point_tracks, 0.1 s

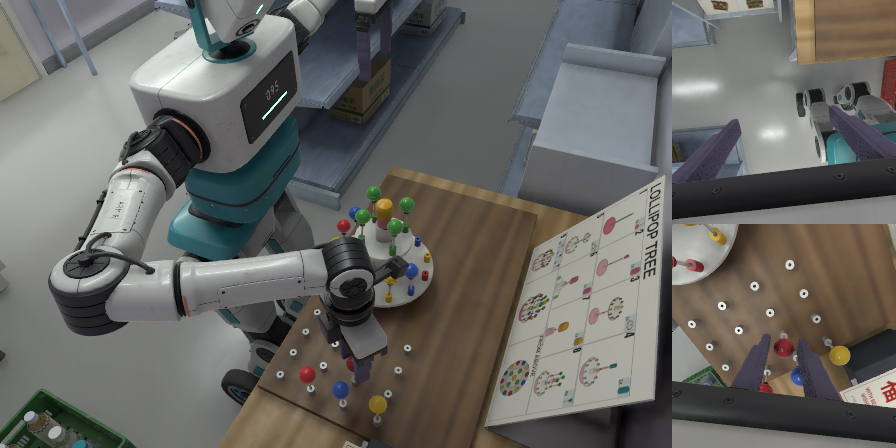R 32 232 795, 7 68 73, 44 63 -64, 39. L 93 -385 1128, 6 68 73, -40 69 -61, 128. Base. Camera 823, -6 -68 -73
0: (350.9, 324.0, 0.708)
1: (345.8, 348.2, 0.814)
2: (362.5, 377.4, 0.776)
10: (374.7, 8.4, 1.041)
11: (363.3, 75.4, 1.083)
12: (385.1, 45.4, 1.173)
base: (0.000, 0.000, 0.000)

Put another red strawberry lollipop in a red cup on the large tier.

0: (350.8, 323.9, 0.708)
1: (348.3, 352.3, 0.808)
2: (359.9, 372.7, 0.782)
